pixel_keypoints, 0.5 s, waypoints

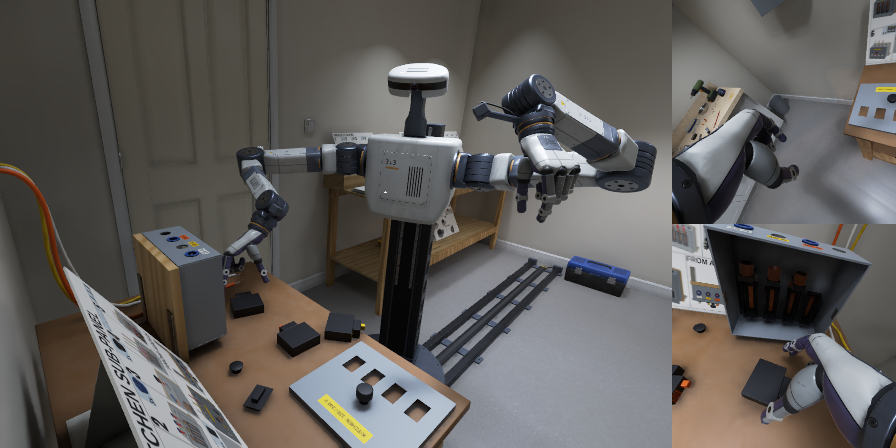R -238 151 872, 14 99 -7, -90 10 -42, 96, tips 15 -10 124, 23 103 125, 6 103 125, -10 40 66, -21 39 60. L 361 -25 621, -4 95 32, -8 -32 94, 26, tips 15 -19 125, 15 -75 125, 6 -43 74, -10 -40 66, -22 -39 59. Base. Camera 497, 4 -95 -32

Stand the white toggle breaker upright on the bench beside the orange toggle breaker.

R404544507432606507386619507t501499500i500500500m500500500r500500500l500500500 L709379501685472505702485496t500500500i500500500m500500500r500500500l500500500 B500500500
